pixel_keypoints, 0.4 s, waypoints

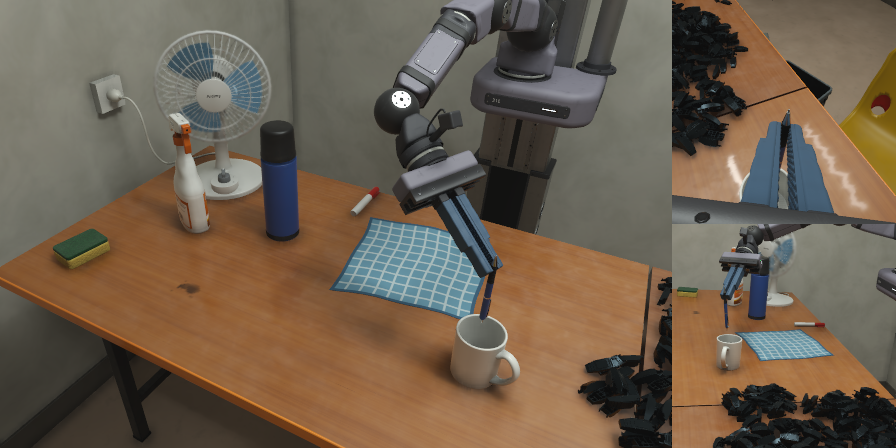R 216 58 765, 44 86 -26, -87 33 -37, 8. Camera 707, 1 -83 -56

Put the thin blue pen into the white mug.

R605490537650589537639597541
